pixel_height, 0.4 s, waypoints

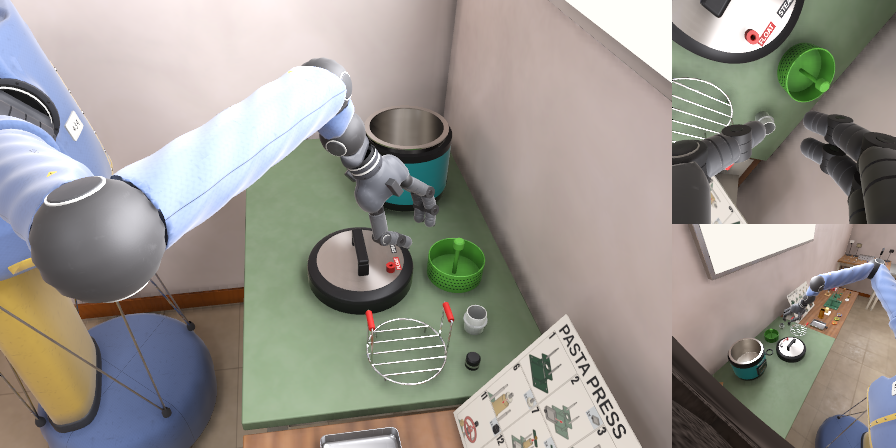R 131 694 783, 51 86 6, 64 -42 64, 36, tips 0 -30 176, 15 29 178, -15 29 179. Base. Camera 916, -2 66 75, 100 3 0

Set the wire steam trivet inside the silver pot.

R426269194526544502500t500501500i500500500m500500500 B500500500
